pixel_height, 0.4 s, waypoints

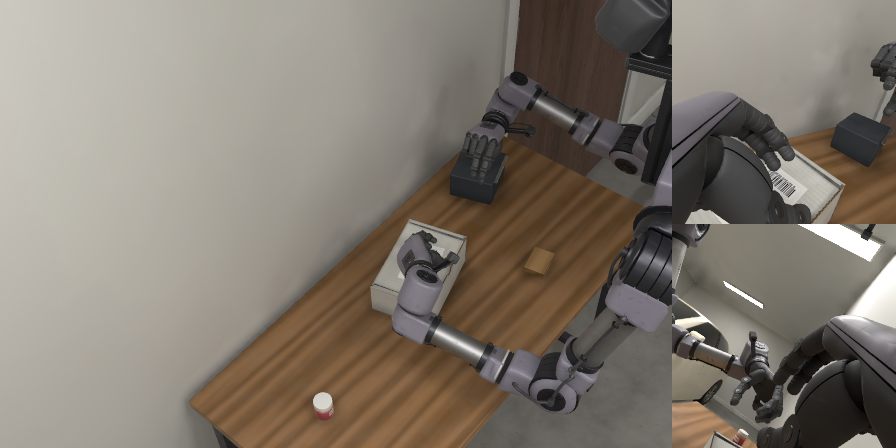R 216 1483 1419, -34 54 -77, -22 -84 -50, 40, tips 15 19 125, 23 74 125, 5 74 125, -11 40 66, -27 38 59. L 106 1524 1237, 52 70 50, 58 14 -80, 40, tips 15 -19 125, 23 -74 126, 5 -74 125, -11 -40 66, -27 -38 59. Base. Camera 1702, -6 75 66, 100 8 0

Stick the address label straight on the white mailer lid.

done
